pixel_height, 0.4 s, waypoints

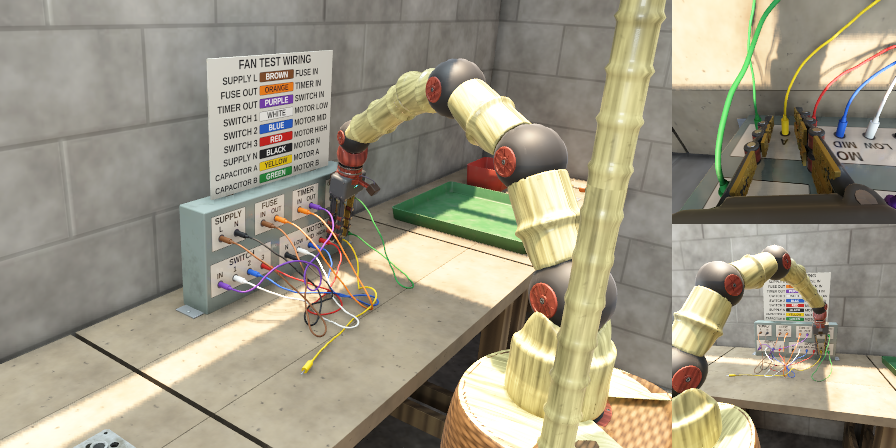R 37 600 1570, -9 98 19, -59 11 -80, 34. Base. Camera 681, 1 35 94, 100 -4 0

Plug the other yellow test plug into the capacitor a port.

R354197189498469499500
